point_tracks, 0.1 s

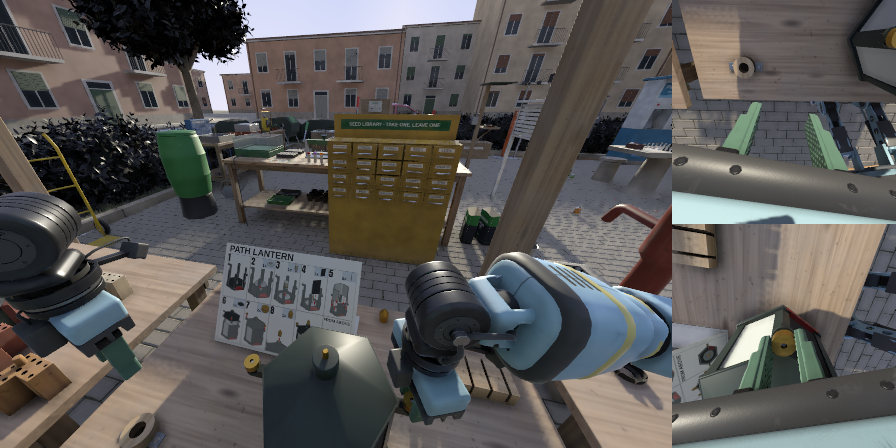R 117 272 345, 0 88 47, 15 46 -87, 25. L -313 193 321, 1 88 47, 91 19 -37, 50. Base. Camera 1360, 0 -88 -47
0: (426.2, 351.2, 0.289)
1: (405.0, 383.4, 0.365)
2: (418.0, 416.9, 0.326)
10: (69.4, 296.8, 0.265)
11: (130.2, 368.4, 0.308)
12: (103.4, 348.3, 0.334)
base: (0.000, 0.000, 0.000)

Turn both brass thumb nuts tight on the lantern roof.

0: (426.1, 351.2, 0.289)
1: (406.5, 386.9, 0.360)
2: (416.3, 412.6, 0.330)
10: (10.5, 297.2, 0.249)
11: (89.9, 367.6, 0.298)
12: (52.6, 355.6, 0.312)
